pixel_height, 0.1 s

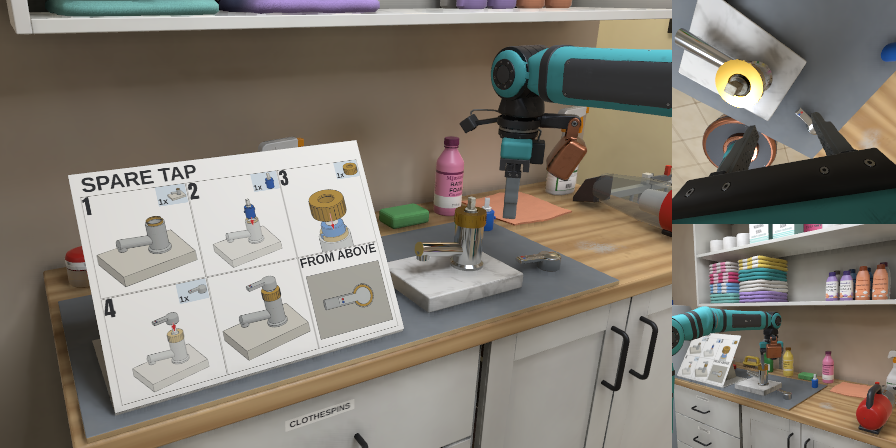R 304 339 1007, 0 100 1, 29 -1 96, 74. Base. Camera 486, 0 35 94, 100 0 0

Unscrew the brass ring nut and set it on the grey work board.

R483188178499534501500 B500500500
